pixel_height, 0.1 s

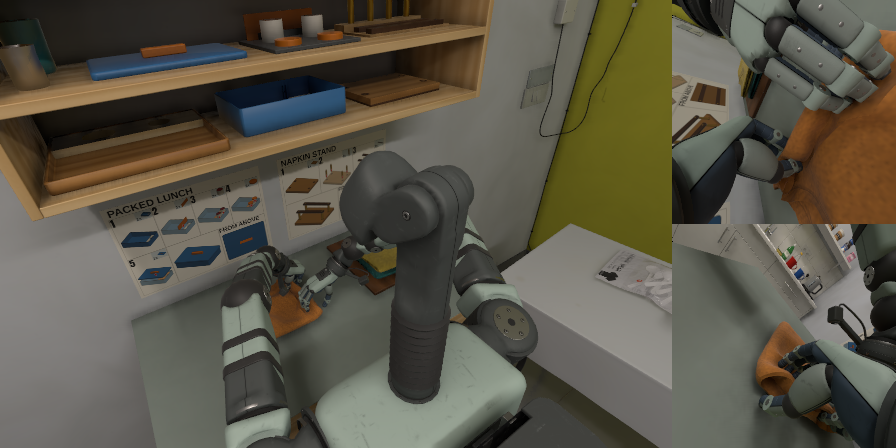R -102 776 747, -21 97 -11, -87 -24 -43, 43, tips 12 12 104, 17 67 105, 3 67 106, -11 67 102. L -179 775 840, -25 95 19, -74 -6 -67, 2, tips 12 -27 105, 23 -41 105, 1 -41 107, -11 -38 103. Base. Camera 800, -3 55 83, 100 6 0

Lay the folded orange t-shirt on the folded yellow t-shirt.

R315306021500500500500t500500500i500500500m500500500r500500500 L291284025500500500498t503474490i494511495m503509495r500500499
